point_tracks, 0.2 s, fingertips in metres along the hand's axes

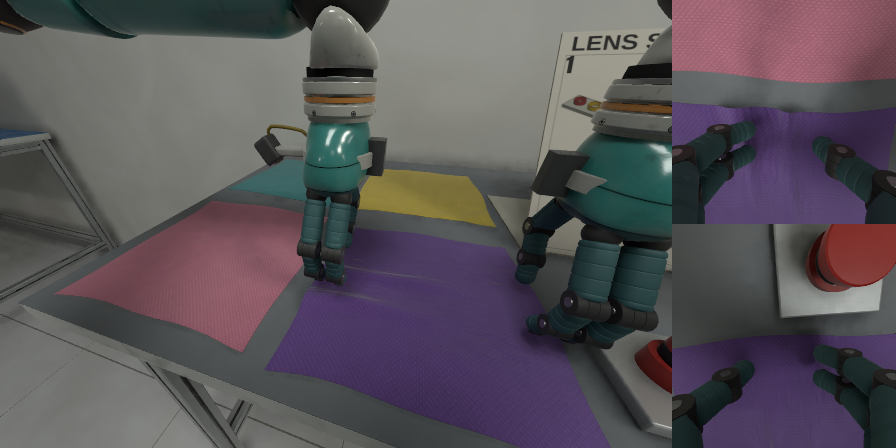R 198 68 220, 0 85 52, -30 50 -81, 49, tips 0 -34 146, 12 33 147, -12 32 147. L 3 34 272, 0 85 52, 31 -50 81, 47, tips 0 33 145, 12 -32 146, -12 -32 147. Base. Head 20 32. Camera 208, 0 -85 -53
0: (622.4, 173.6, 0.157)
1: (526.4, 269.8, 0.248)
2: (557.9, 324.3, 0.192)
3 thumb: (0.000, -0.034, 0.146)
4 index: (0.012, 0.033, 0.147)
5 middle: (-0.012, 0.032, 0.147)
10: (338.2, 149.1, 0.209)
11: (344.8, 236.4, 0.299)
12: (327.9, 270.5, 0.245)
13 thumb: (0.000, 0.033, 0.145)
14 index: (0.012, -0.032, 0.146)
15 middle: (-0.012, -0.032, 0.147)
base: (0.000, 0.000, 0.000)
head: (0.348, 0.559)

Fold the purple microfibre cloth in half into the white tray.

0: (625.2, 170.2, 0.155)
1: (525.9, 268.4, 0.246)
2: (561.2, 323.5, 0.189)
3 thumb: (0.000, -0.033, 0.146)
10: (336.0, 148.4, 0.202)
11: (342.5, 238.4, 0.292)
12: (327.0, 274.3, 0.236)
head: (0.346, 0.558)
